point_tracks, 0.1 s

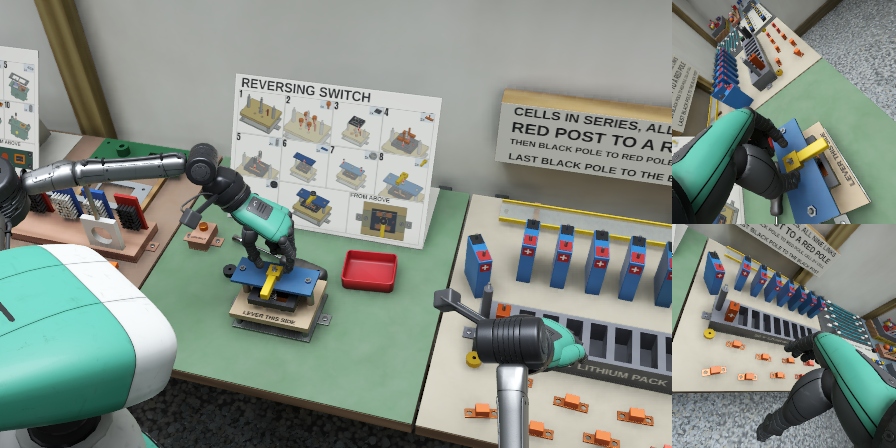R 262 206 1007, 5 72 69, 68 -53 50, 96, tips 15 -12 123, 21 106 124, 4 106 125, -13 107 122, -28 104 102. L -110 71 1301, 5 73 68, -96 -16 24, 21, tips 15 -22 124, 15 -72 125, 6 -44 74, -10 -40 66, -22 -39 60. Base. Camera 1926, -5 -72 -69
0: (541.0, 318.9, 0.924)
1: (504.1, 402.9, 0.978)
2: (551.6, 348.7, 1.036)
3: (0.015, -0.012, 0.123)
4: (0.021, 0.106, 0.124)
5: (0.004, 0.106, 0.125)
6: (-0.013, 0.107, 0.122)
7: (-0.028, 0.104, 0.102)
10: (264.1, 213.0, 1.219)
11: (261.1, 261.6, 1.306)
12: (283.1, 265.6, 1.296)
13: (0.015, -0.022, 0.124)
14: (0.015, -0.072, 0.125)
15: (0.006, -0.044, 0.074)
16: (-0.010, -0.040, 0.066)
17: (-0.022, -0.039, 0.060)
base: (0.000, 0.000, 0.000)

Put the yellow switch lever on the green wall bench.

0: (541.0, 318.9, 0.925)
1: (504.1, 402.9, 0.978)
2: (551.6, 348.7, 1.037)
10: (264.8, 216.7, 1.225)
11: (261.9, 264.9, 1.312)
12: (283.6, 268.7, 1.302)
17: (-0.021, -0.039, 0.060)
